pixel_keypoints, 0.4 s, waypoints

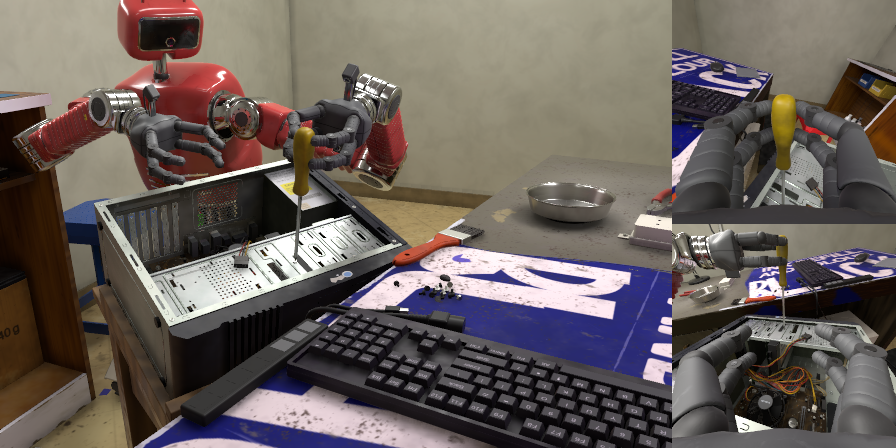R -236 -107 1040, 76 47 -44, -63 39 -68, 70, tips 18 -43 146, 18 43 147, -18 43 147, -18 -43 147. L -44 -109 869, -47 45 -76, -88 -33 36, 20, tips 18 17 146, 18 -18 145, -18 -17 146, -18 17 146. Camera 1104, -2 -94 -33

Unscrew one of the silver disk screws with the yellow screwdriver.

R319363500383392502341419498t500499501i500500500m500500500r500500500 L499346508461388500477394509t500474486i502537479m502538477r502463478
